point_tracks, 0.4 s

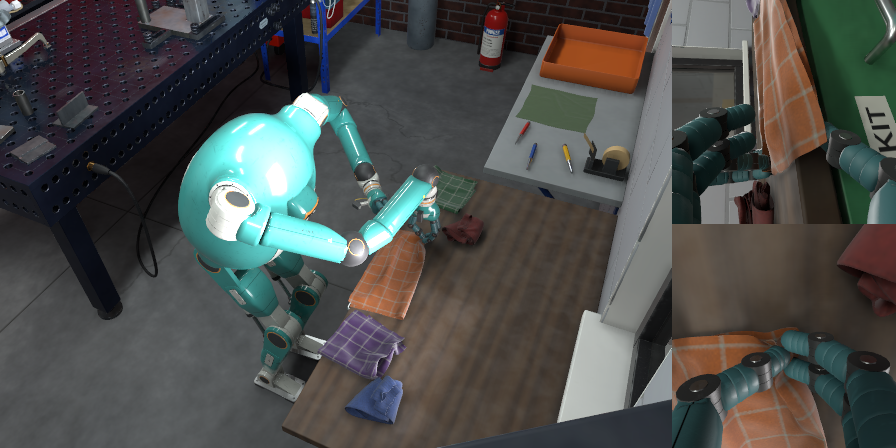R 269 38 1771, 9 72 69, 89 26 -38, 0, tips 0 -4 142, 12 6 145, -12 7 145. L 168 17 1813, 30 79 -53, -2 56 83, 42, tips 0 30 145, 12 -29 146, -12 -29 146. Base. Camera 2078, -4 -71 -70
0: (423.7, 206.4, 1.689)
1: (419.9, 234.6, 1.775)
2: (426.1, 236.3, 1.768)
3: (0.000, -0.004, 0.142)
4: (0.012, 0.006, 0.145)
5: (-0.012, 0.007, 0.145)
10: (375.9, 198.9, 1.876)
11: (387.8, 233.8, 1.838)
12: (389.8, 223.0, 1.787)
13: (0.000, 0.030, 0.145)
14: (0.012, -0.029, 0.146)
15: (-0.012, -0.029, 0.146)
base: (0.000, 0.000, 0.000)

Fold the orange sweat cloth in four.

3: (0.000, 0.012, 0.133)
4: (0.012, -0.009, 0.138)
5: (-0.012, -0.008, 0.138)
10: (376.0, 197.2, 1.872)
11: (388.2, 230.6, 1.827)
12: (389.6, 223.6, 1.793)
13: (0.000, 0.020, 0.143)
14: (0.012, -0.021, 0.145)
15: (-0.012, -0.021, 0.145)
